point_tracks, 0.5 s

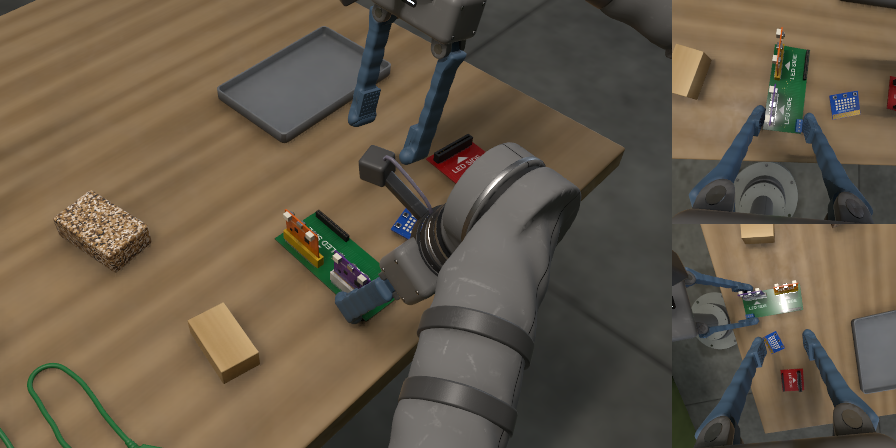R 53 -96 785, -20 77 60, -67 -56 50, 59. L 44 63 790, -34 29 90, 76 -48 44, 59. Camera 651, 1 -67 -75
0: (419.8, 16.1, 0.712)
1: (416.3, 147.4, 0.765)
2: (361.5, 108.5, 0.804)
10: (430.9, 255.6, 0.683)
11: (406.0, 265.9, 0.808)
12: (348.7, 306.4, 0.773)

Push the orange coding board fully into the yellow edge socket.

0: (419.7, 16.0, 0.712)
1: (416.3, 147.4, 0.765)
2: (361.5, 108.5, 0.804)
10: (383.7, 236.0, 0.697)
11: (362.8, 251.4, 0.820)
12: (312.3, 285.4, 0.790)
